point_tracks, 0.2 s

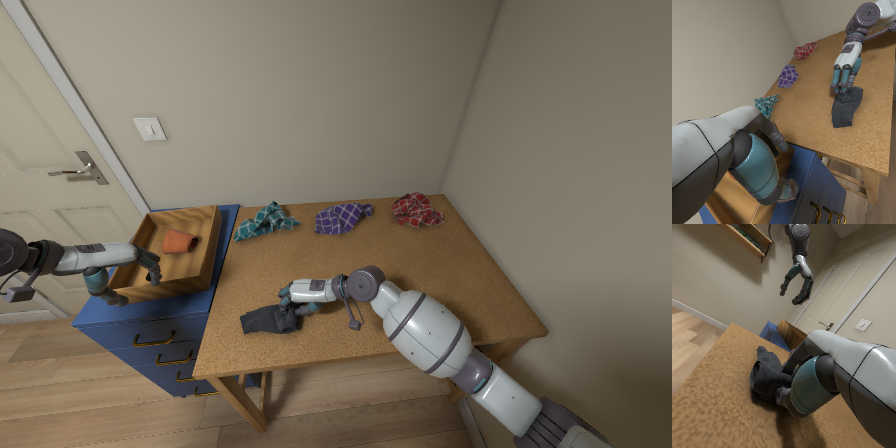R -123 253 740, -42 63 65, -89 -42 -17, 7, tips 23 49 150, 29 77 154, 6 75 153. L -477 154 605, 0 75 66, -56 54 -62, 50, tips 22 -23 153, 30 -93 155, 6 -93 155. Base. Head -6 41. Camera 1506, 0 -75 -66
0: (307.6, 290.3, 0.662)
1: (297.3, 310.7, 0.742)
2: (288.8, 307.4, 0.737)
3: (0.023, 0.049, 0.150)
4: (0.029, 0.077, 0.154)
5: (0.006, 0.075, 0.153)
10: (106.5, 253.4, 0.526)
11: (120.3, 297.7, 0.583)
12: (151.0, 277.3, 0.626)
13: (0.022, -0.023, 0.153)
14: (0.030, -0.093, 0.155)
15: (0.006, -0.093, 0.155)
base: (0.000, 0.000, 0.000)
head: (-0.101, 0.720)

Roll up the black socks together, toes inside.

0: (304.5, 288.6, 0.660)
1: (295.2, 309.8, 0.739)
2: (288.8, 307.6, 0.736)
3: (0.024, 0.065, 0.144)
4: (0.029, 0.061, 0.149)
5: (0.006, 0.069, 0.151)
10: (106.4, 253.3, 0.526)
11: (120.2, 297.6, 0.583)
12: (150.9, 277.1, 0.627)
15: (0.006, -0.093, 0.154)
